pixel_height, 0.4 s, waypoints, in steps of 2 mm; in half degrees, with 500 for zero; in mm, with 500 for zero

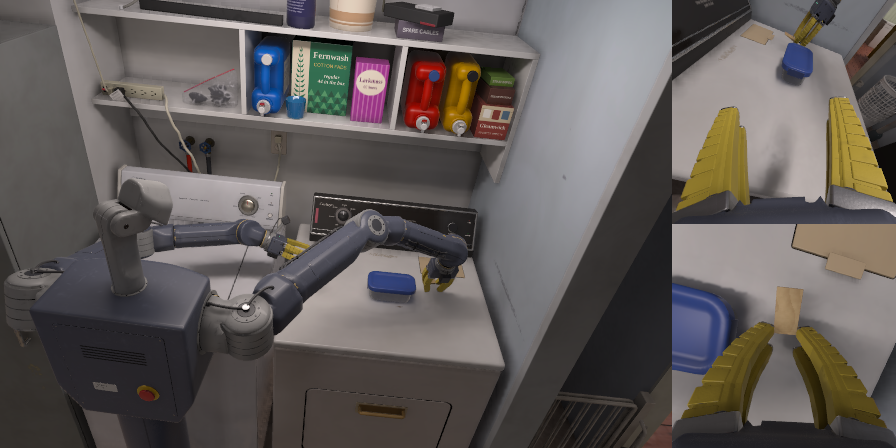R 439 1067 1243, -3 94 34, 100 0 9, 26. L -7 997 1277, 93 36 0, 14 -37 -92, 100. Camera 2028, 5 55 83, 100 -8 0

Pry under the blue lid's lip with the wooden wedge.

R429286478500500500496 L330282482543512498499
